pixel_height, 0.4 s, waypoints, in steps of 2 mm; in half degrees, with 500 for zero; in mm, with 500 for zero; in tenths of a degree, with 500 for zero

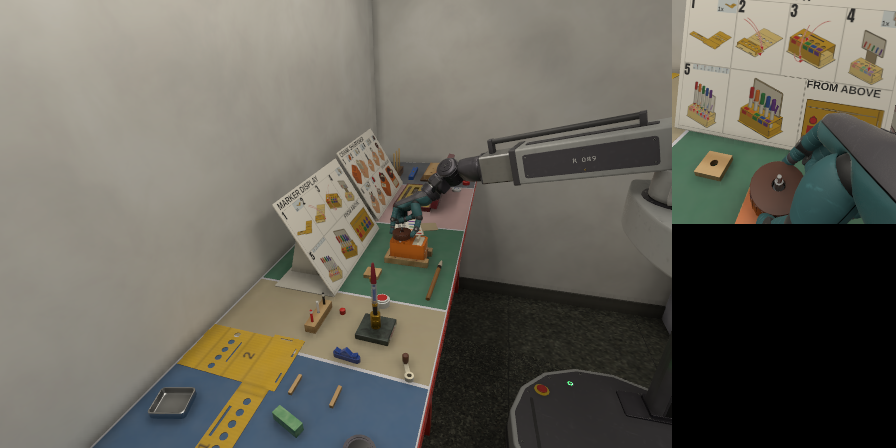R 156 523 1000, -27 83 -48, -87 0 49, 26, tips 14 14 122, 15 78 123, 7 32 70, -8 29 64, -17 31 56. Base. Camera 1413, -4 43 90, 100 9 0

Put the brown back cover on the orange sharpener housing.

R401230445501526501485t502516497i502482498m500500501r500500499l501500502 B500500500
